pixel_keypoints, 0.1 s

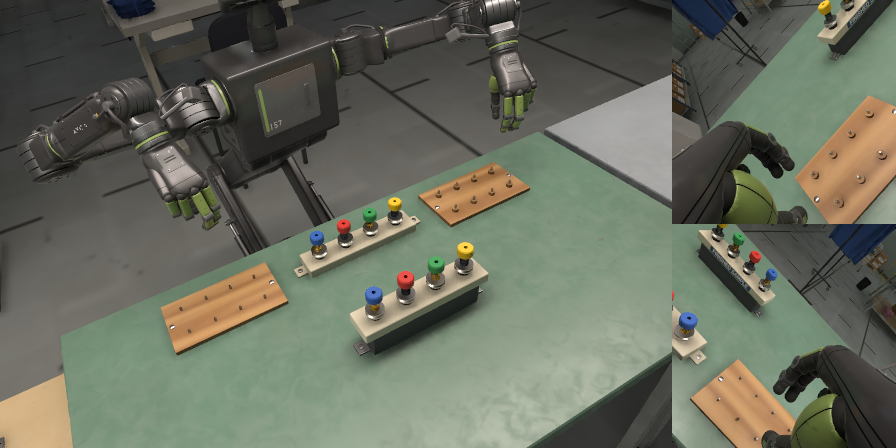R -238 -17 886, 10 73 67, 67 46 -59, 36, tips 14 21 124, 24 72 125, 6 73 125, -10 40 66, -22 39 59. L 359 -226 1080, 10 74 67, -21 -64 74, 37, tips 16 -21 124, 23 -73 126, 6 -73 125, -10 -40 66, -21 -39 59. Base. Camera 743, -10 -74 -67

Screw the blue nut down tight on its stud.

done
